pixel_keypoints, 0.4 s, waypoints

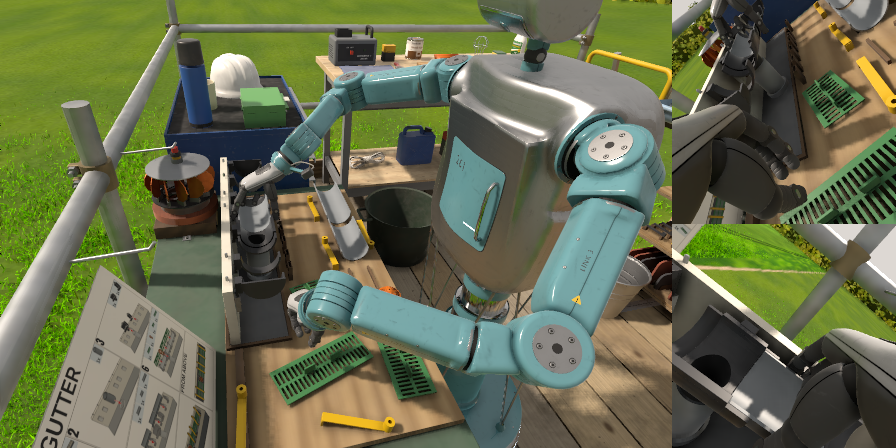R -207 -23 998, -16 89 43, -95 -3 -31, 62, tips 15 -6 124, 16 99 126, 6 43 71. L -53 211 749, -3 81 58, 56 50 -66, 16, tips 15 -31 124, 24 -63 125, 6 -62 125. Base. Camera 1456, 4 -82 -57

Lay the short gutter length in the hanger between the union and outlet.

R423418500436486501400483499t500500500i499502499m500500503 L471596500t500500500i500500500m500500500 B500500500
